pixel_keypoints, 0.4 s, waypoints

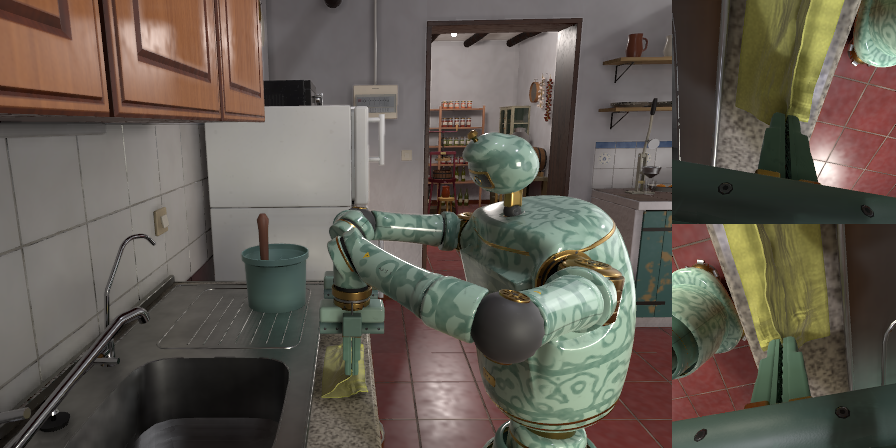R 30 222 1039, -1 98 20, -100 -1 1, 2. L 28 256 873, 0 98 20, 100 0 -1, 1. Camera 475, -2 -98 -20

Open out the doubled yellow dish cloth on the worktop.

R476503482466586482459583481 L467534478456631479447629478
